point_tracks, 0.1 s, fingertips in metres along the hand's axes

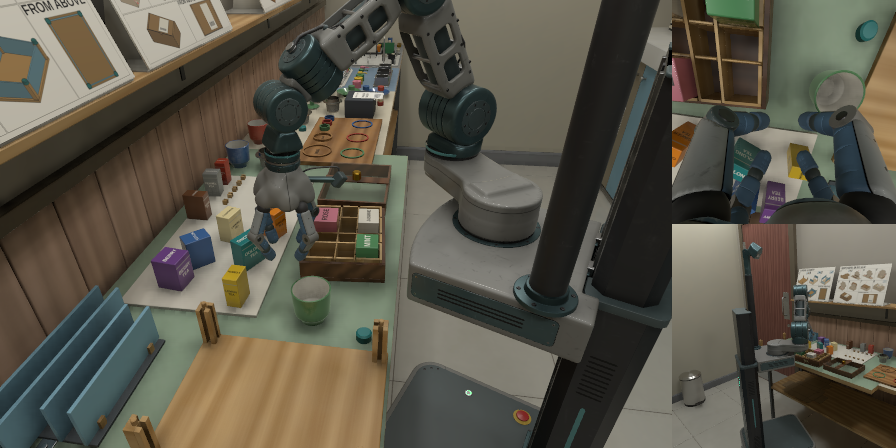R -93 37 854, -2 85 52, -69 36 -62, 56, tips 0 -37 157, 37 0 157, 0 37 157, -38 0 158. Base. Camera 600, -2 -84 -54
0: (282.7, 185.2, 0.792)
1: (300.2, 234.9, 0.878)
2: (269.3, 250.7, 0.831)
3 thumb: (0.000, -0.037, 0.157)
4 index: (0.037, 0.000, 0.157)
5 middle: (0.000, 0.037, 0.157)
6 ring: (-0.038, 0.000, 0.158)
base: (0.000, 0.000, 0.000)

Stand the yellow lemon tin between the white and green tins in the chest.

0: (253.6, 193.8, 0.780)
1: (271.6, 240.8, 0.872)
2: (246.6, 261.7, 0.816)
3 thumb: (0.000, -0.038, 0.157)
4 index: (0.038, 0.000, 0.157)
5 middle: (0.000, 0.038, 0.157)
